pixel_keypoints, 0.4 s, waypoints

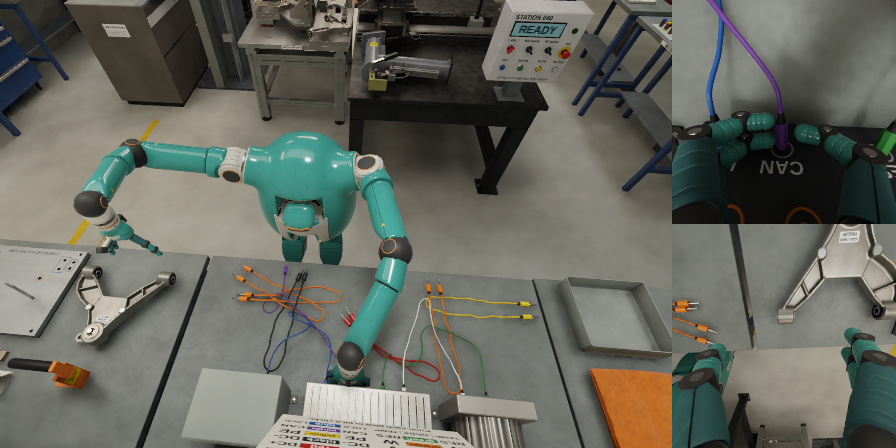R -647 85 1047, 0 59 81, -100 -7 5, 126, tips 0 -75 146, 12 74 147, -12 74 147. L 36 500 1011, -1 68 73, 100 8 -6, 18, tips 0 19 129, 12 -17 130, -12 -16 131. Base. Camera 1972, 0 -60 -80

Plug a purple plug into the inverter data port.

R279506500t500500500i500500500m500500500 L512718502515739502505737501t500492500i500500501m500500500 B500500500
